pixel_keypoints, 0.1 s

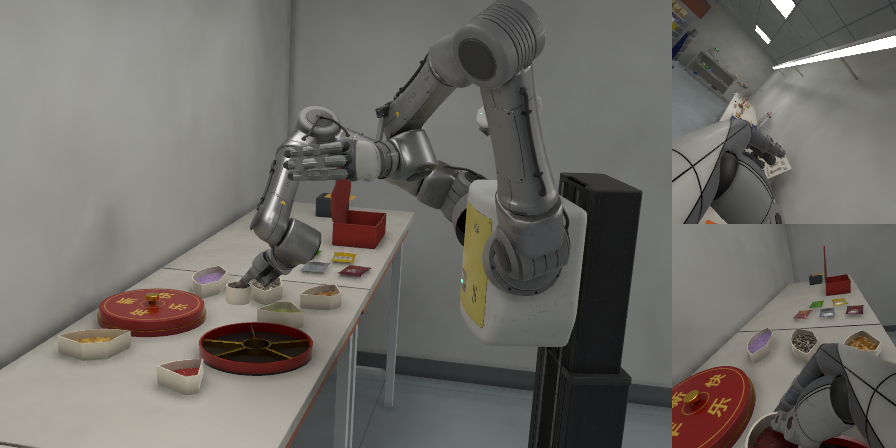R -210 136 1810, -73 63 27, 22 -16 96, 0, tips 18 46 133, 18 56 135, 7 48 68, -11 46 60. L -68 -108 1319, -100 9 0, -1 -8 100, 104, tips 9 10 133, 25 -112 135, 6 -113 135, -11 -113 131. Base. Camera 670, 4 -97 -22

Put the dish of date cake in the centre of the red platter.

R457551476418603476421600477t505540475i509459472m500499500r500499501 L530391499459401499456401499 B500500500
